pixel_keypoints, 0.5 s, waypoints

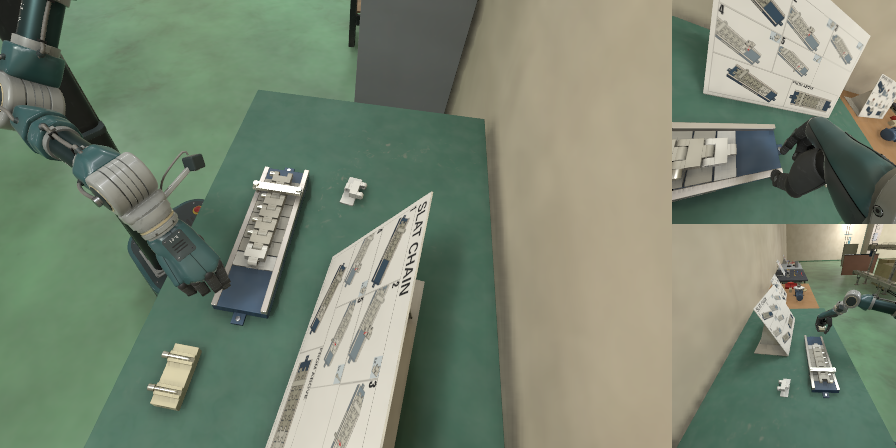R -212 94 705, 6 51 85, 70 58 -40, 14, tips 15 26 124, 15 67 125, 6 43 74, -10 40 66, -21 39 59. Base. Camera 1611, 2 -59 -81

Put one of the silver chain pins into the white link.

R296590435343620441343644435t500503501i500499500m499501500r500500500l500500501 B500500500
